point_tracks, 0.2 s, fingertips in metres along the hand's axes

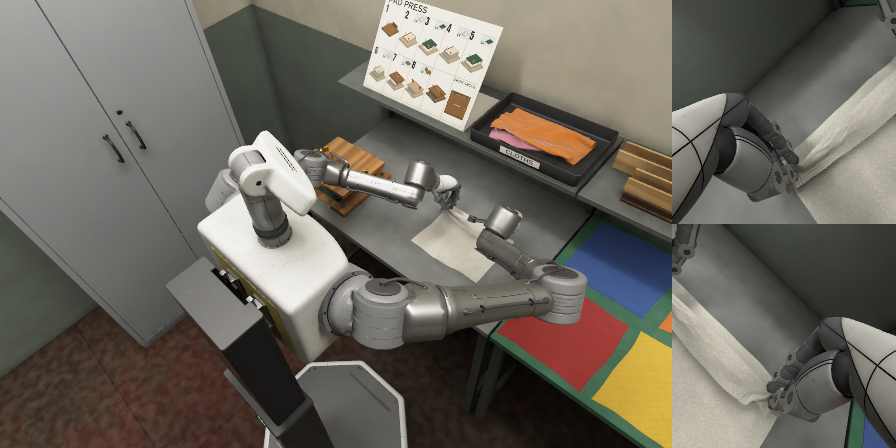R 525 37 1471, 14 62 77, 53 -70 47, 0, tips 17 40 135, 26 53 135, 6 52 136, -11 47 60. L 382 -63 1584, 14 63 76, -84 49 -25, 0, tips 17 -43 133, 25 -58 135, 6 -56 133, -11 -47 60. Base. Camera 2050, -14 -64 -76
0: (506.0, 210.3, 1.379)
1: (499.6, 236.9, 1.467)
2: (501.9, 232.4, 1.476)
3 thumb: (0.017, 0.040, 0.135)
4 index: (0.026, 0.053, 0.135)
5 middle: (0.006, 0.052, 0.136)
6 ring: (-0.011, 0.047, 0.060)
10: (448.2, 179.6, 1.493)
11: (444.5, 205.8, 1.582)
12: (449.1, 203.0, 1.586)
13 thumb: (0.017, -0.043, 0.133)
14 index: (0.025, -0.058, 0.135)
15 middle: (0.006, -0.056, 0.133)
16 ring: (-0.011, -0.047, 0.060)
base: (0.000, 0.000, 0.000)

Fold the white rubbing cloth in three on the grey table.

0: (509.3, 204.2, 1.369)
1: (503.0, 230.9, 1.458)
2: (505.3, 226.2, 1.467)
3 thumb: (0.020, 0.064, 0.126)
4 index: (0.023, 0.043, 0.131)
5 middle: (0.005, 0.042, 0.130)
6 ring: (-0.011, 0.046, 0.061)
10: (450.5, 173.7, 1.483)
11: (447.4, 200.0, 1.573)
12: (452.0, 197.1, 1.578)
13 thumb: (0.018, -0.059, 0.127)
14 index: (0.023, -0.050, 0.132)
15 middle: (0.006, -0.050, 0.130)
